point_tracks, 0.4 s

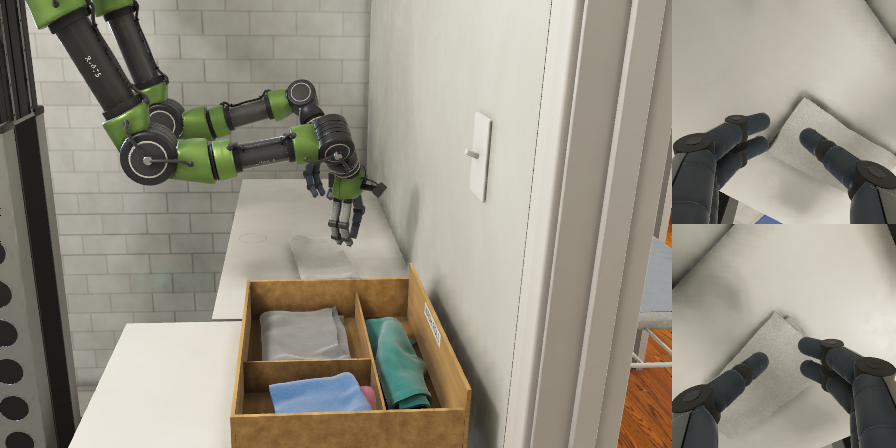R 28 23 1467, 0 94 35, -46 31 -83, 26, tips 0 -22 146, 12 21 146, -12 21 147. L -30 -80 1706, 3 96 29, 65 20 -74, 26, tips 0 23 146, 12 -21 147, -12 -21 147. Base. Camera 602, 1 -95 -32
0: (348.3, 179.9, 1.425)
1: (352.8, 230.4, 1.486)
2: (343.1, 237.5, 1.448)
3: (0.000, -0.022, 0.146)
4: (0.012, 0.021, 0.146)
5: (-0.012, 0.021, 0.147)
10: (321.4, 142.5, 1.672)
11: (328.9, 192.1, 1.689)
12: (317.1, 189.0, 1.723)
13: (0.000, 0.023, 0.146)
14: (0.012, -0.021, 0.147)
15: (-0.012, -0.021, 0.147)
base: (0.000, 0.000, 0.000)

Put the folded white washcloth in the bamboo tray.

0: (346.3, 178.3, 1.426)
1: (350.3, 228.9, 1.488)
2: (341.1, 236.0, 1.449)
3: (0.000, -0.023, 0.146)
4: (0.012, 0.021, 0.147)
10: (317.7, 138.7, 1.677)
11: (324.4, 188.3, 1.696)
12: (312.6, 184.9, 1.730)
14: (0.012, -0.020, 0.147)
